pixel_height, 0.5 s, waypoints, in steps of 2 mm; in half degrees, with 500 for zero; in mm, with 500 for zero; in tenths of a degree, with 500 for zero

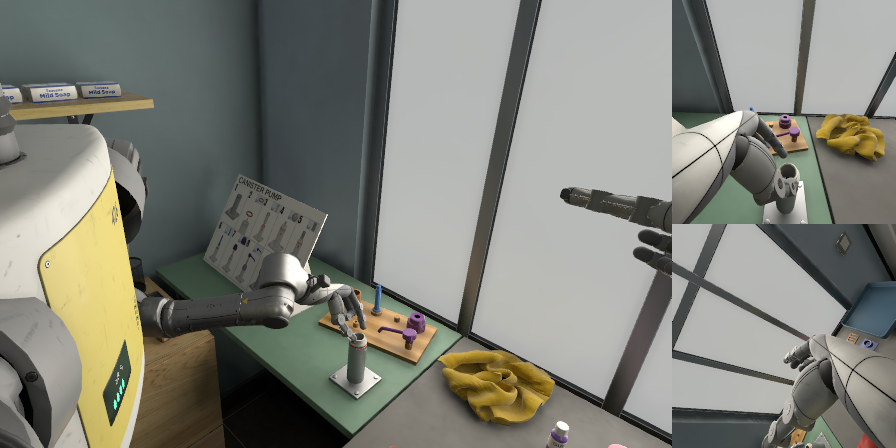R 281 147 377, -29 9 95, 89 41 23, 104, tips 9 -10 133, 25 112 135, 7 113 135, -11 113 131. L 72 603 762, 51 82 -26, -45 0 -90, 19, tips 14 -25 134, 16 -76 136, 7 -47 75, -11 -44 68. Base. Camera 1598, 2 41 91, 100 -4 0

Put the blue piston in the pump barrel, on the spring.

R621210726500500500500i500500500r500500500 L359307511500498500497t500498501i500502500m500500505r500500503 B500500500
